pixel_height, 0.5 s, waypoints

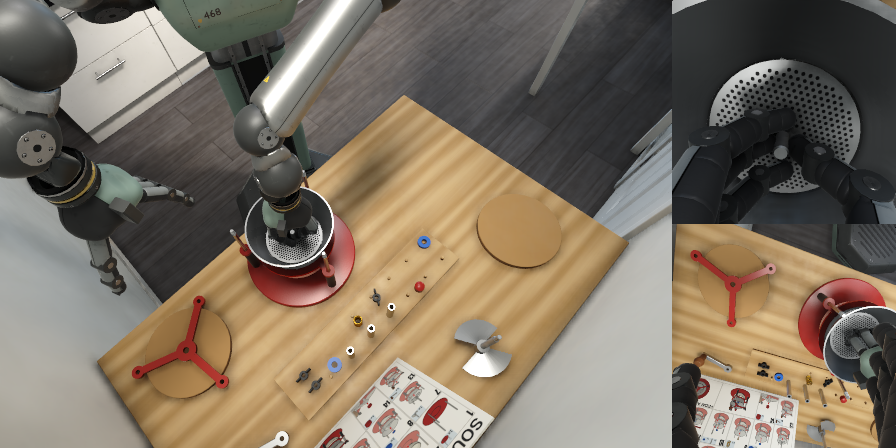R -306 489 221, 1 100 1, 38 -1 93, 126, tips 0 -75 145, 23 74 147, 0 74 147, -23 74 147. L -144 746 338, -7 100 1, 99 7 -14, 7, tips 0 12 144, 23 -1 144, 0 -13 147, -23 2 144. Base. Camera 873, -6 90 43, 100 7 0

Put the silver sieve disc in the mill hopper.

R146236384500500500500i500500500 L293233119500500500493t500493497i500500500m500513495r500500500 B500500500
